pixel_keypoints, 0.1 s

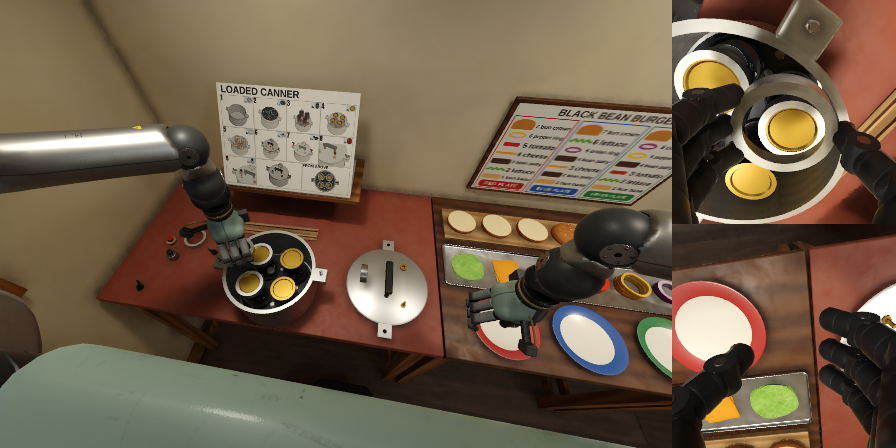R 340 209 569, 0 59 81, -98 -18 13, 45, tips 0 -30 145, 23 32 147, 0 32 147, -23 33 147. L -256 65 688, 0 62 78, -33 -74 59, 66, tips 0 42 145, 23 -35 146, 0 -42 146, -23 -35 146. Base. Camera 1589, 0 -60 -80

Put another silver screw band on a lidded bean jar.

R686612499671645498637635500t500500500i500500500m500500499r500501500 L416491517423519506432548524t500474495i500514497m500517498r500514498 B500500500
